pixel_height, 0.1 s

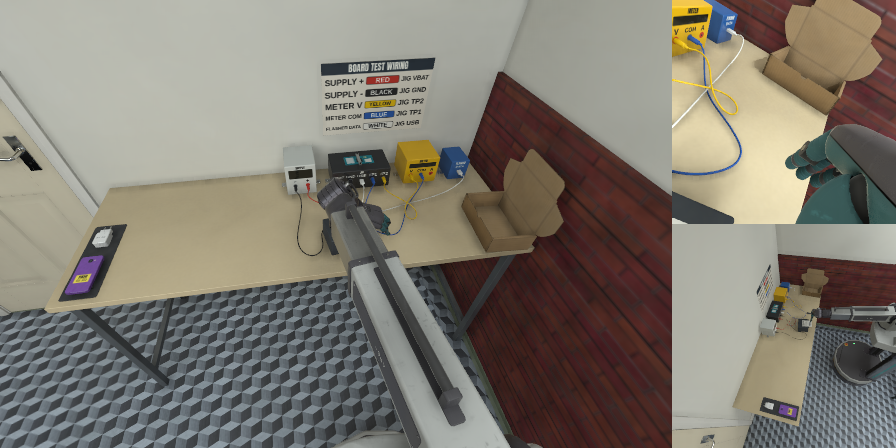R 97 714 675, -3 98 20, 98 0 17, 93, tips 15 -10 122, 21 103 119, 4 105 123, -12 106 119, -28 102 98. Base. Head 0 46. Camera 849, 0 72 69, 100 0 0

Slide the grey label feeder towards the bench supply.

R365228132506499501500t500502500i500498501m500498500r500497500l500498501 B500500500 E499500
